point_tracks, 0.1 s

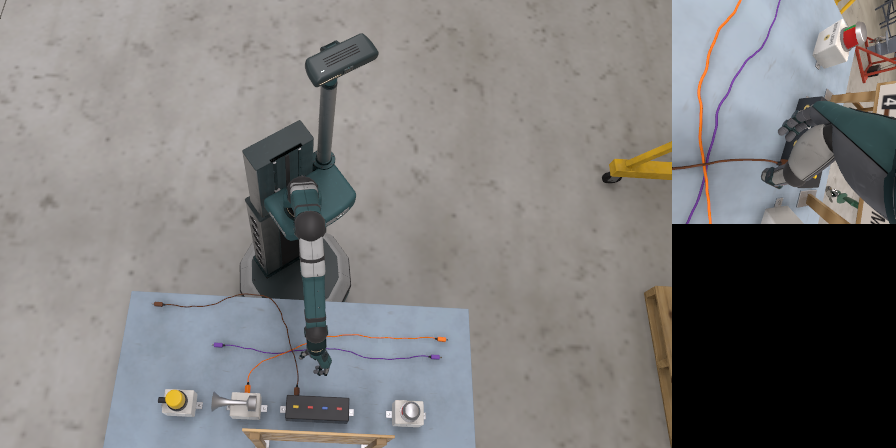R -92 488 2143, -57 39 73, 73 65 22, 57, tips 15 11 124, 24 82 125, 6 83 125. Base. Camera 3116, 5 -41 -91
0: (327.8, 354.2, 2.056)
1: (300.6, 355.7, 2.135)
2: (316.8, 368.8, 2.152)
3: (0.015, 0.011, 0.124)
4: (0.024, 0.082, 0.125)
5: (0.006, 0.083, 0.125)
base: (0.000, 0.000, 0.000)

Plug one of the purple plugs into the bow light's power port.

0: (342.3, 353.4, 2.052)
1: (316.7, 352.6, 2.141)
2: (332.4, 367.1, 2.152)
3: (0.015, 0.010, 0.124)
